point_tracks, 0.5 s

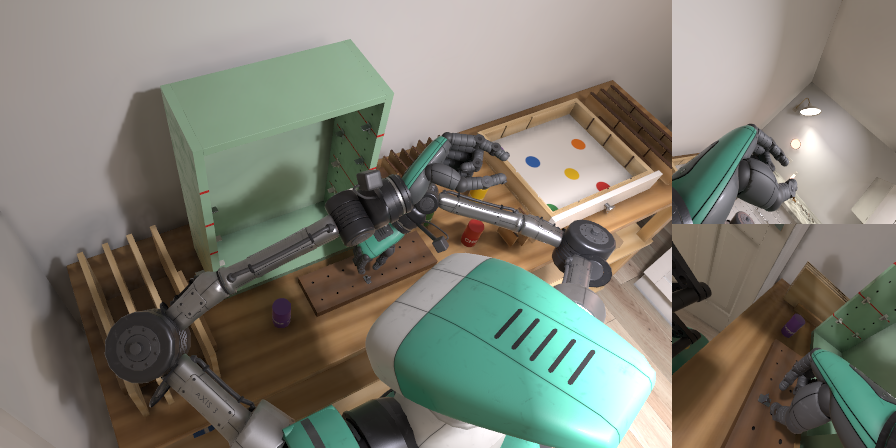R 77 100 1237, -13 59 79, -90 27 -35, 10, tips 15 30 125, 15 64 126, 6 44 74, -10 40 66, -22 39 59. L 229 -81 761, 98 15 -13, -19 93 -31, 9, tips 15 -30 124, 15 -65 125, 7 -43 74, -10 -40 66, -22 -39 59. Base. Camera 1126, 10 -57 -81
0: (378.8, 236.7, 1.141)
1: (374.1, 264.8, 1.242)
2: (362.9, 268.6, 1.231)
3: (0.015, 0.030, 0.125)
4: (0.015, 0.064, 0.126)
5: (0.006, 0.044, 0.074)
6: (-0.010, 0.040, 0.066)
7: (-0.022, 0.039, 0.059)
10: (412.2, 154.1, 0.777)
11: (496.1, 175.0, 0.757)
12: (498.0, 156.5, 0.766)
13: (0.015, -0.030, 0.124)
14: (0.015, -0.065, 0.125)
15: (0.007, -0.043, 0.074)
16: (-0.010, -0.040, 0.066)
17: (-0.022, -0.039, 0.059)
base: (0.000, 0.000, 0.000)

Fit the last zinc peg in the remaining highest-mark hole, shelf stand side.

0: (378.5, 246.2, 1.159)
1: (373.6, 273.4, 1.259)
2: (362.4, 277.3, 1.249)
6: (-0.010, 0.040, 0.065)
7: (-0.022, 0.040, 0.059)
10: (412.1, 154.1, 0.777)
11: (496.1, 175.1, 0.757)
12: (498.0, 156.4, 0.766)
13: (0.015, -0.029, 0.124)
14: (0.015, -0.064, 0.125)
16: (-0.010, -0.041, 0.065)
17: (-0.021, -0.039, 0.059)
